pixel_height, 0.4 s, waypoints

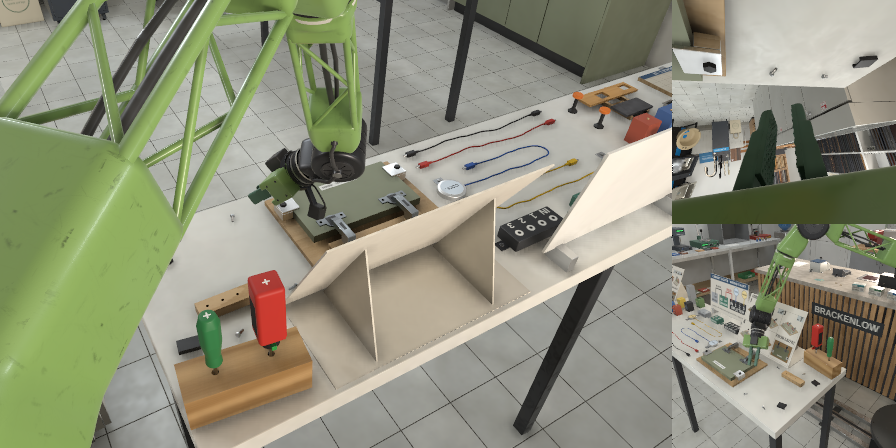R -130 673 844, -63 70 33, -45 1 -89, 18. Base. Camera 776, 2 66 75, 100 -3 0

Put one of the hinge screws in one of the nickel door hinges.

R211206073504443514500 B500500500
